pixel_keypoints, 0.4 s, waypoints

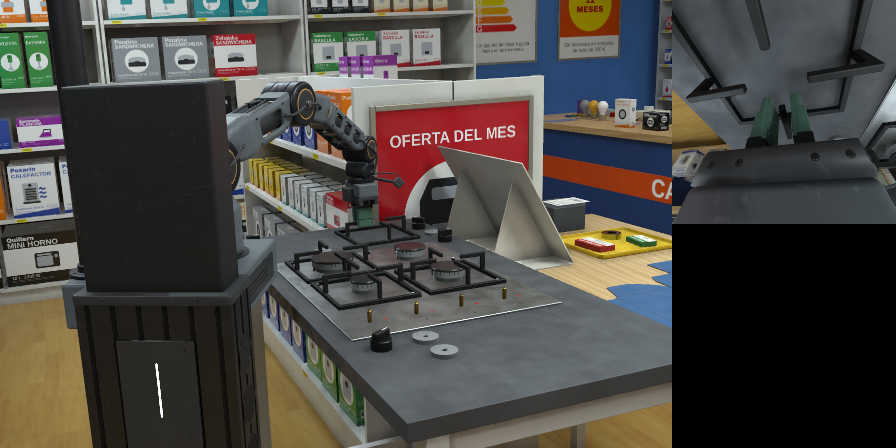R 69 -7 1931, 5 98 22, 36 19 -91, 19. Base. Camera 470, -5 -97 -22

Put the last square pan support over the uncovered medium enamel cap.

R524426500524493496527495504 B500500500
